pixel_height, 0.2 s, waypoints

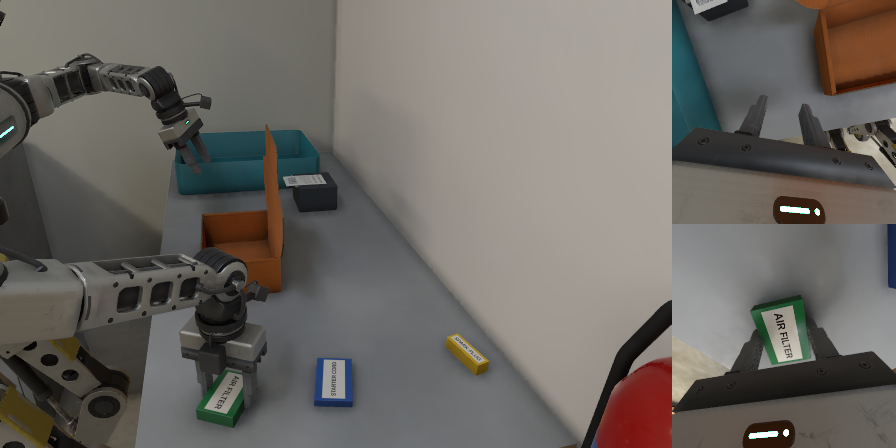R -146 546 541, 0 100 0, 97 0 -25, 58. L -320 385 1123, 36 92 12, -20 20 -96, 45. Base. Camera 562, 1 43 90, 100 -3 0

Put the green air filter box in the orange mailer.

R228392016500500500497 B500500500
